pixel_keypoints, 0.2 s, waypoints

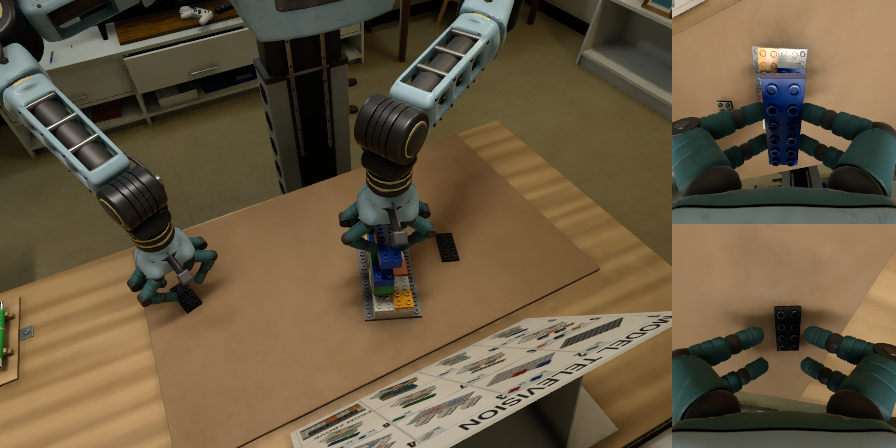R -264 108 773, 5 65 76, -75 53 -40, 34, tips 19 -25 109, 19 25 109, -19 25 109, -19 -24 109. L 76 31 692, 5 65 76, -99 10 -2, 24, tips 19 19 108, 19 -21 109, -19 -21 109, -19 20 108. Base. Camera 682, -5 -66 -75

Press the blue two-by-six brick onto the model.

R321533506360582506330611503t500500500i500500500m500498499r500500500 L547469529535549525554546523t500486490i500524479m500520484r500481485 B500500500
